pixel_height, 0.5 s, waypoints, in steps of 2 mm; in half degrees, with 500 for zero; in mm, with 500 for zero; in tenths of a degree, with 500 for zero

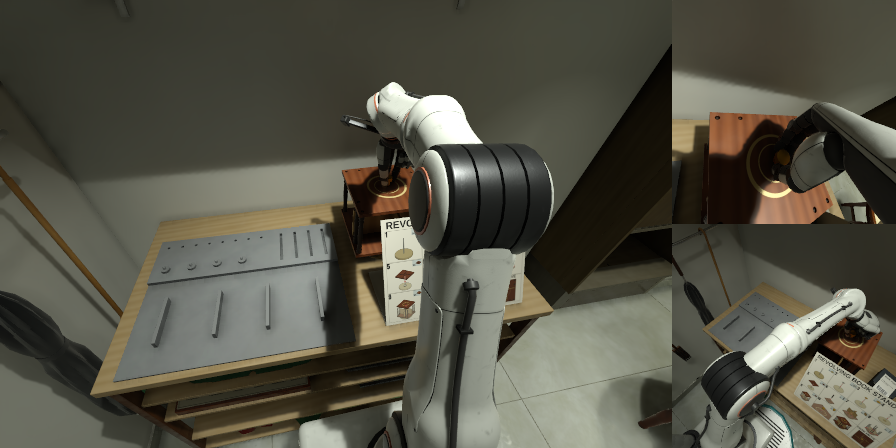R 159 488 744, -1 100 0, 48 1 87, 21, tips 21 47 176, 34 89 178, 8 89 178, -14 60 80, -31 60 72. Base. Camera 1568, 0 67 74, 100 0 0

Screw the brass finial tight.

R386176540500590498485t502512497i499493498m500493497r500500500l501500500 B500500500
